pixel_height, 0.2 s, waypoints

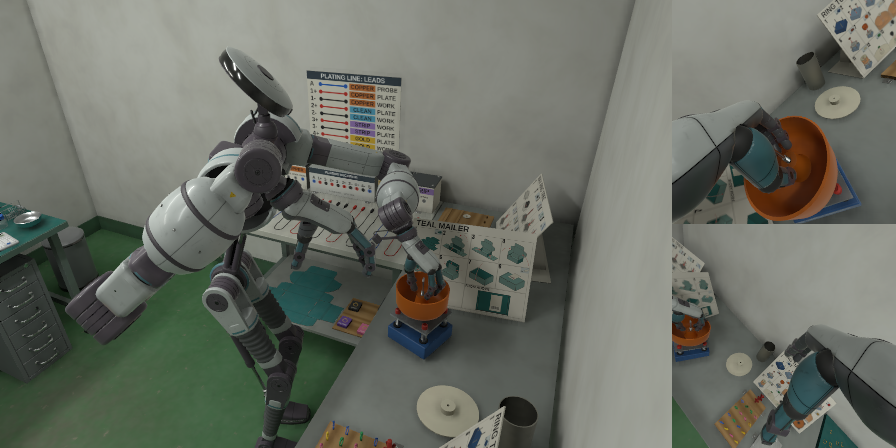R -28 553 789, 1 100 0, 99 -1 -11, 119, tips 21 -14 152, 30 130 154, 6 130 155. L 236 927 1168, 3 100 1, -77 2 64, 31, tips 22 -30 153, 34 -82 155, 9 -82 155. Base. Camera 1127, -2 51 86, 100 3 0

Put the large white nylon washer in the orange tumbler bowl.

R330262574t500500500i500500500m500500500 L423275245500492500512t500504500i500493500m500492500 B500500500
